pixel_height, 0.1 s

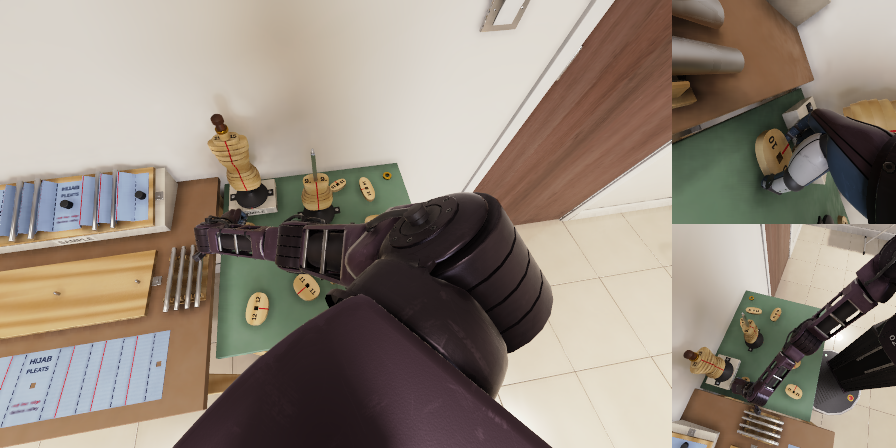R -278 718 382, 31 94 14, -42 0 91, 34, tips 12 7 105, 12 69 106, 5 37 62, -9 34 56, -18 33 50. Base. Head -49 61. Camera 731, 0 87 49, 100 0 0

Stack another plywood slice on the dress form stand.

R242229013500500500485t501512499i502487498m500500497r500500498l500500498 B500500500 E501500
